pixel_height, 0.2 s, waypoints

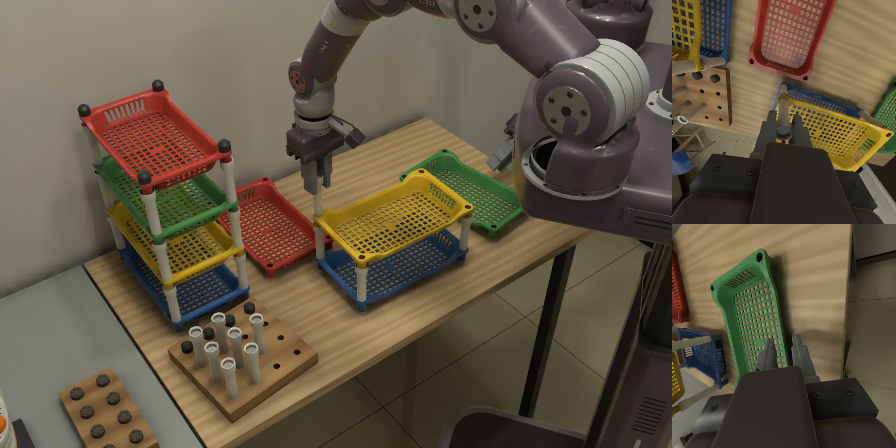R 349 984 1383, -59 81 -7, 62 50 61, 25. L -50 816 1096, 0 100 0, 75 0 67, 22. Base. Camera 1037, -1 64 77, 100 2 0

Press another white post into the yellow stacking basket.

R496163053 L317187209500500500478 B500500500
